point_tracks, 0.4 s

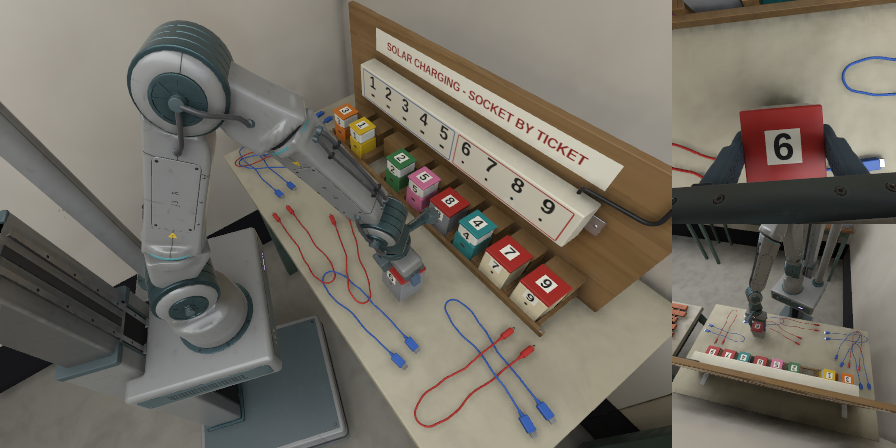R 150 96 772, 32 45 83, 52 65 -55, 71. Base. Camera 784, -10 -59 -80
0: (392.9, 244.8, 0.671)
1: (390.1, 252.1, 0.797)
2: (415.8, 281.7, 0.747)
base: (0.000, 0.000, 0.000)

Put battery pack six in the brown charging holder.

0: (377.3, 204.9, 0.679)
1: (378.8, 219.8, 0.801)
2: (400.2, 243.2, 0.758)
